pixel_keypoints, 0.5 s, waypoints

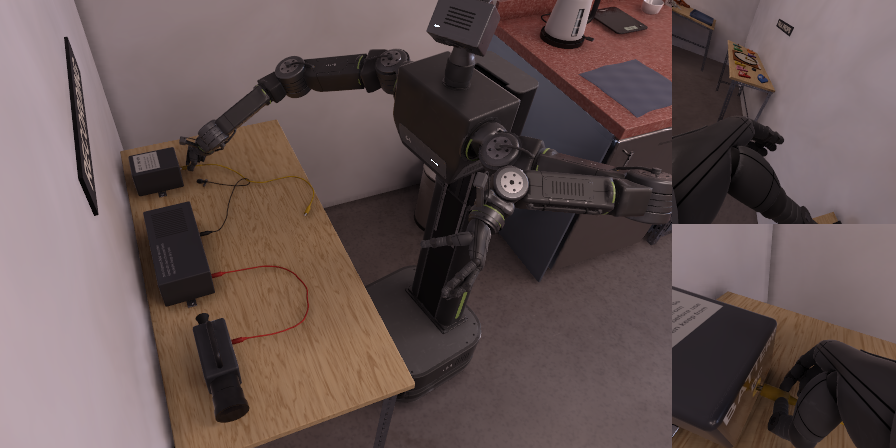R -471 -177 1704, -42 80 44, -31 -58 75, 1, tips 14 28 90, 15 47 93, 6 38 54, -9 36 47, -18 35 43. L 179 76 954, -91 40 11, -29 -80 52, 81, tips 13 10 103, 18 -89 104, 3 -89 105, -11 -90 102, -24 -88 86. Base. Camera 1168, 3 -68 -73

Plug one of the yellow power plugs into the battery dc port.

R360369497349419499348416494t505524484i506476479m500500500r500500500l500500500 L661522500 B500500500
